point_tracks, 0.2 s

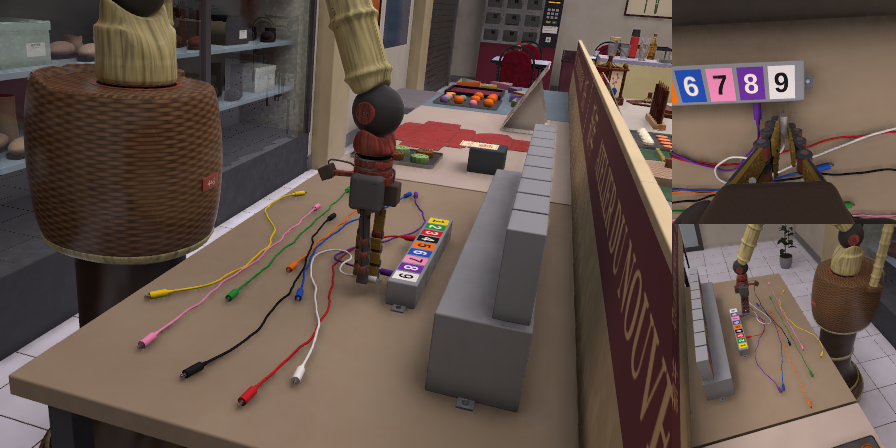R 50 81 1109, -6 94 34, -32 30 -90, 10. Base. Camera 486, 7 -94 -34
0: (369.1, 203.8, 1.068)
1: (366.1, 266.4, 1.123)
2: (361.1, 272.9, 1.095)
base: (0.000, 0.000, 0.000)

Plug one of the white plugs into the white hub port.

0: (371.0, 203.9, 1.067)
1: (367.0, 267.6, 1.117)
2: (363.7, 272.0, 1.099)
